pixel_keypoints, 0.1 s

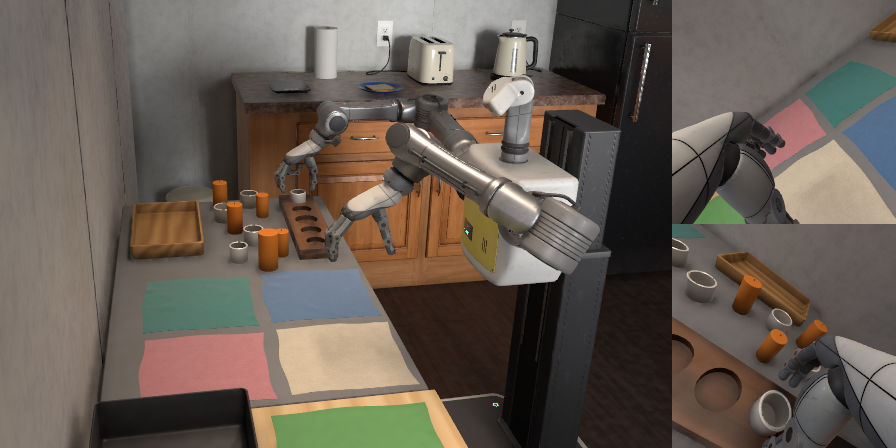R -116 -112 2337, -3 93 37, -99 4 -16, 71, tips 11 7 134, 26 95 136, 6 95 135, -11 44 71. L 50 51 1549, -3 93 38, 98 -6 21, 104, tips 9 10 133, 25 -112 135, 7 -113 135, -11 -113 131. Base. Camera 853, 3 -93 -38

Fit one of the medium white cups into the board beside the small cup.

R461375496477431496444432496t500500500i500500500m500500500r500500499 L526453500 B500500500
